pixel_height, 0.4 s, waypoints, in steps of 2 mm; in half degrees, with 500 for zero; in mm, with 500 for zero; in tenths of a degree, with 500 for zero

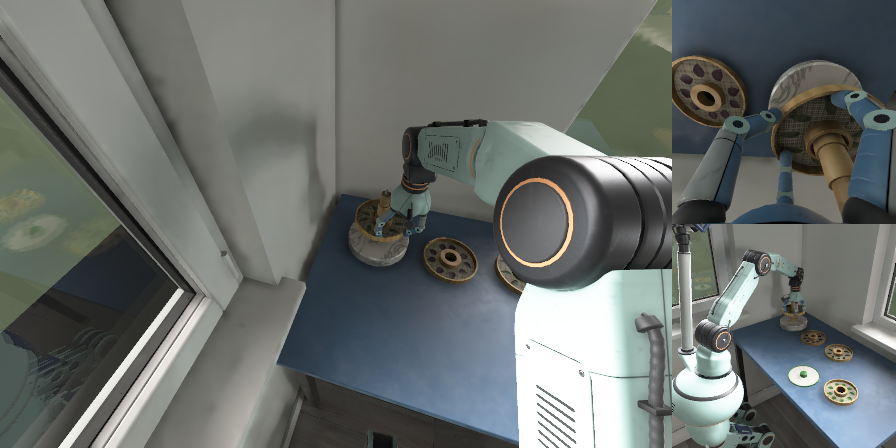R 177 539 458, 1 100 -1, -73 1 69, 77, tips 0 -11 148, 54 35 146, -55 35 147. Base. Camera 1437, 0 75 66, 100 0 0

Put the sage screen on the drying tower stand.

R401229446501501501499t500512494i509494499m491493499 B500500500
